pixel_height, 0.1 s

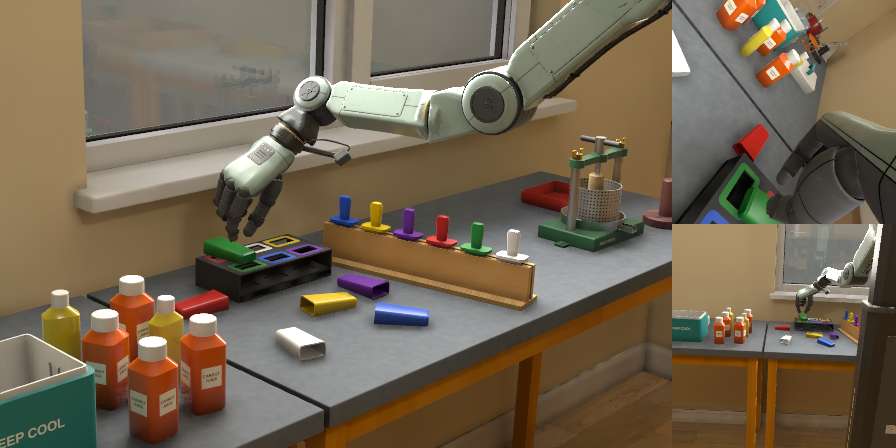R -145 584 1871, -24 95 20, -68 -2 -73, 6, tips 20 39 149, 21 75 151, 8 53 89, -13 48 80. Base. Camera 702, 1 29 96, 100 -3 0

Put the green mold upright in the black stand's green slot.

R231222124513497513515t500488500i499510499m500499500r500500500
